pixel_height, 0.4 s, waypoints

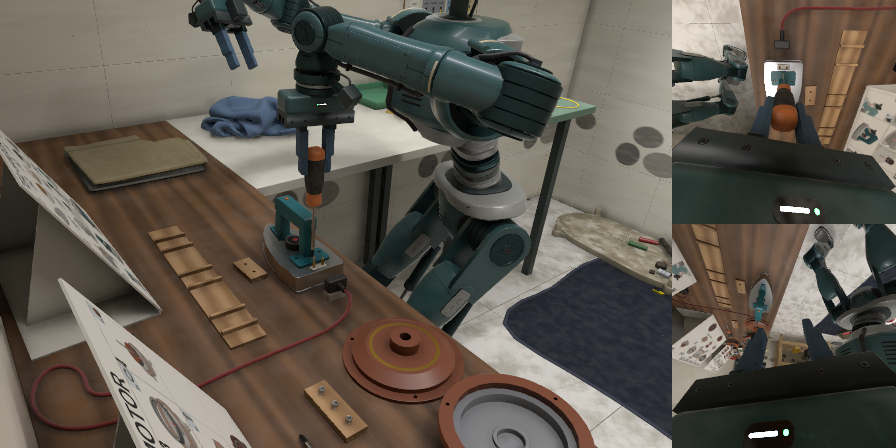R -177 242 1111, 41 83 -38, 46 17 87, 50. L -20 337 817, 0 100 -1, -93 0 -38, 28. Base. Camera 558, 2 48 88, 100 -4 0

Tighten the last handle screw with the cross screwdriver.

R242061315 L314168215500567500480 B500500500
